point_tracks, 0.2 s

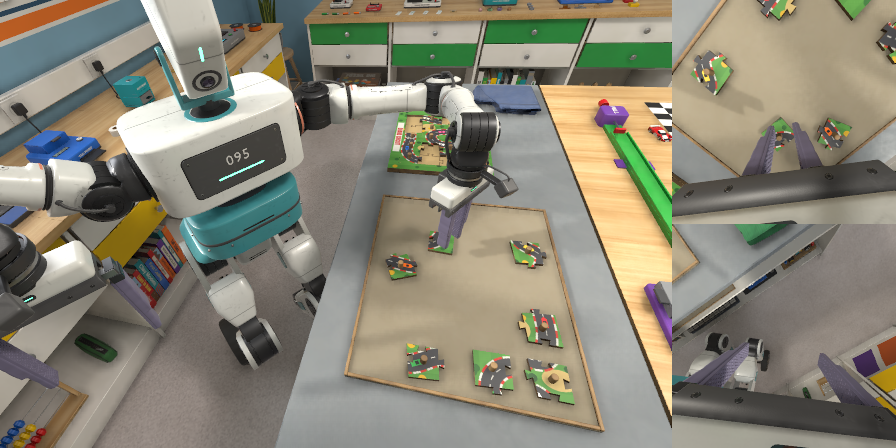R -331 174 476, 8 70 71, -81 46 -36, 128. L 250 28 735, 8 69 72, -77 50 -40, 32. Base. Camera 628, -8 -70 -71
0: (43.6, 300.1, 0.391)
1: (154.8, 315.7, 0.503)
2: (44.3, 378.0, 0.449)
10: (458.6, 194.4, 0.650)
11: (441.0, 241.8, 0.725)
12: (455.9, 229.5, 0.746)
base: (0.000, 0.000, 0.000)

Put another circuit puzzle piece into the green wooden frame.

0: (43.1, 300.0, 0.390)
1: (154.5, 315.6, 0.503)
2: (43.9, 378.0, 0.449)
10: (454.7, 214.4, 0.613)
11: (436.0, 261.9, 0.689)
12: (453.4, 249.6, 0.707)
